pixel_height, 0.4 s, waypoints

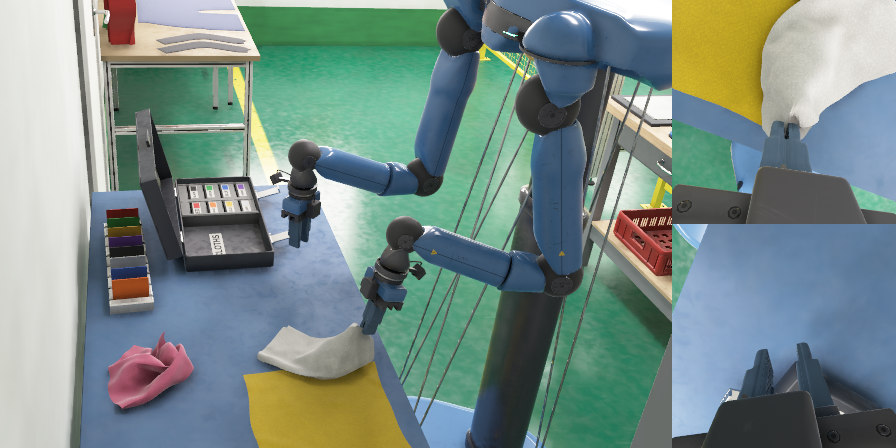R -11 1000 1651, 0 100 0, -53 0 -85, 26. L 149 1011 1333, -23 97 -11, -44 0 90, 2. Base. Camera 1102, 4 50 87, 100 -8 0

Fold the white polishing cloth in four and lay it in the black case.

R298238102 L380339067500486500502 B500500500
